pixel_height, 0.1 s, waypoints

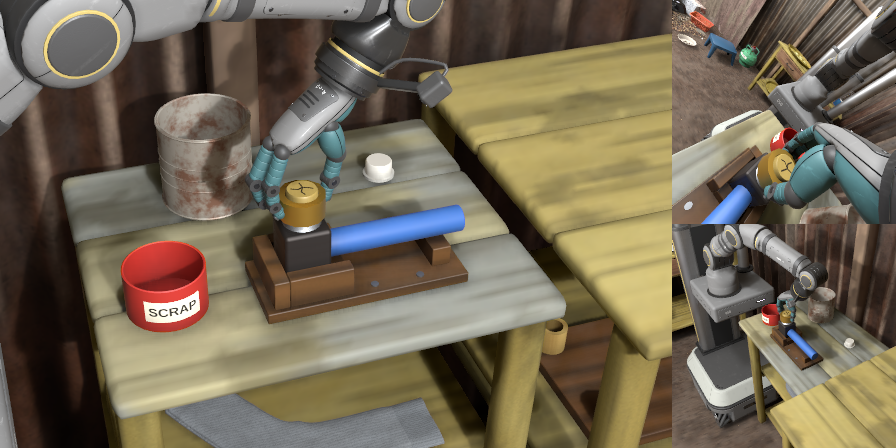R -26 560 808, 0 100 0, -88 0 -47, 37, tips 9 15 104, 15 65 105, 2 64 105. Base. Camera 666, 1 59 81, 100 -1 0

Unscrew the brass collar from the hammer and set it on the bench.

R301198107501502500486t508543481i502469489m502484495 B500500500
